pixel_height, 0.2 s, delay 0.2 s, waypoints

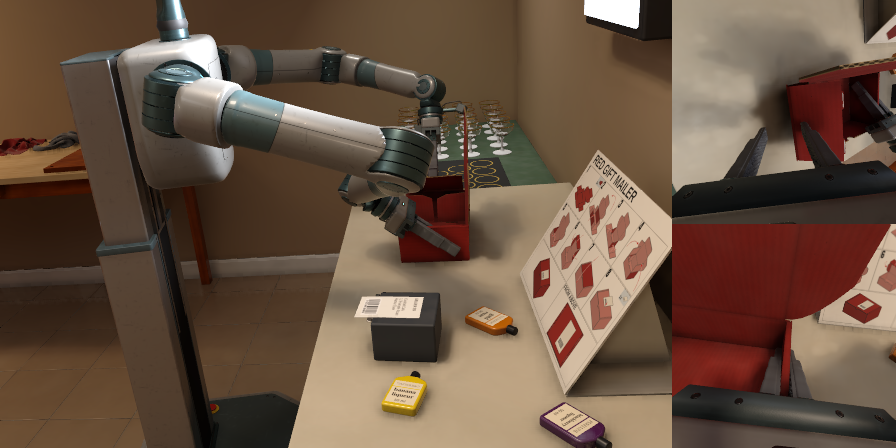R 205 599 1346, 79 60 -13, -16 0 -99, 9. L 206 542 1653, -7 90 -43, -14 -44 -89, 62. Base. Camera 632, -4 36 93, 99 11 0

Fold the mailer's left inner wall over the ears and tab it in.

R454249028499503496497 L431196080500501500511 B499500500
